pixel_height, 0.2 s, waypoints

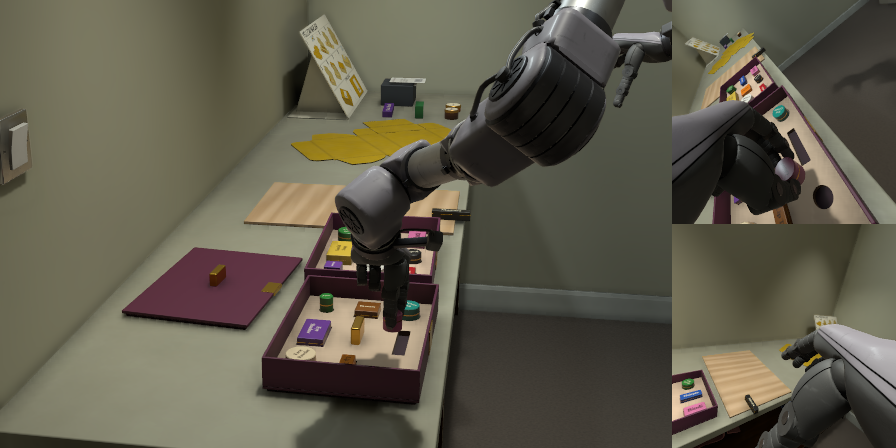R 481 343 1741, -56 82 6, -43 -35 83, 96, tips 15 -12 123, 26 105 124, 5 106 125, -16 106 122, -40 102 103. L 80 571 1235, 1 100 -1, -19 -1 -98, 20, tips 15 -29 124, 22 -65 125, 5 -64 125, -12 -42 56, -28 -40 51. Base. Camera 676, 0 33 94, 100 0 0

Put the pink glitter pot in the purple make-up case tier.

R597082334500500500500 L392312105500500500486t502489497i499508498m500504499r500500500l500501500 B491505500
